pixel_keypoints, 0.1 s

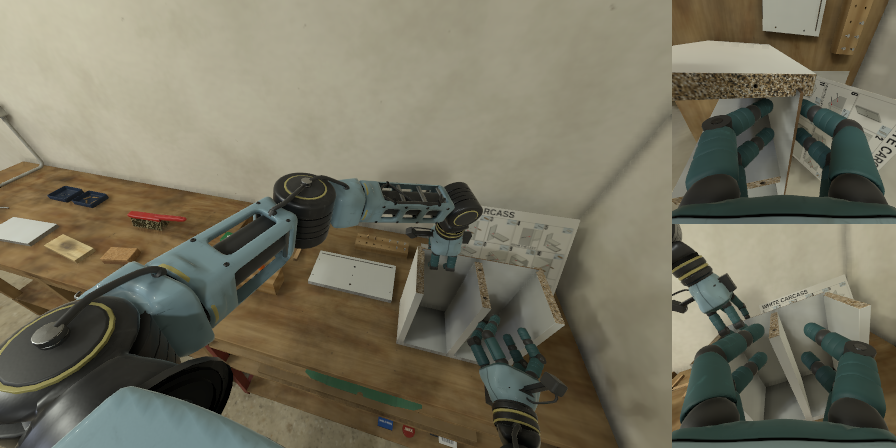R 329 212 502, 33 -63 71, 90 44 -3, 40, tips 18 -28 131, 19 28 131, -19 28 131, -19 -28 131. L 271 89 670, 15 57 81, 19 -82 54, 22, tips 19 19 131, 19 -19 131, -19 -19 131, -19 19 131. Base. Head 34 43. Camera 790, 0 -73 -68

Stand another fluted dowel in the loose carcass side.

R673758500651649500677667500t500500499i500500500m500500500r500500500 L611505475602532483602556475t500500500i500500500m500501500r500500500 B500500500
